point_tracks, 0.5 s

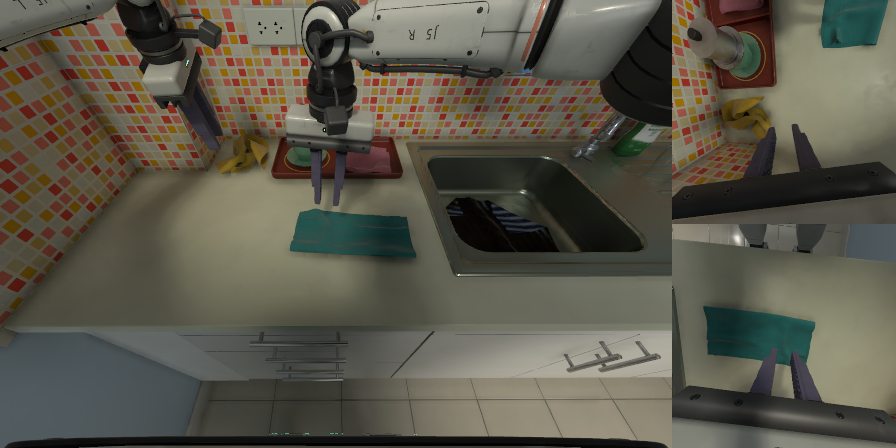R -17 -54 478, -6 66 75, -100 -10 1, 25. L -265 -189 523, 0 46 89, 10 88 -46, 30. Base. Head 0 49. Camera 428, 0 -66 -75
0: (328.7, 140.6, 0.389)
1: (337.5, 197.1, 0.478)
2: (315.0, 194.9, 0.479)
10: (181.7, 81.8, 0.417)
11: (211.3, 144.5, 0.512)
12: (214.3, 128.0, 0.535)
base: (0.000, 0.000, 0.000)
head: (0.001, 0.849)

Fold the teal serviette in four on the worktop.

0: (312.8, 148.4, 0.399)
1: (325.7, 202.1, 0.489)
2: (303.8, 200.3, 0.490)
10: (177.1, 84.5, 0.423)
11: (213.0, 143.4, 0.522)
12: (207.7, 128.1, 0.541)
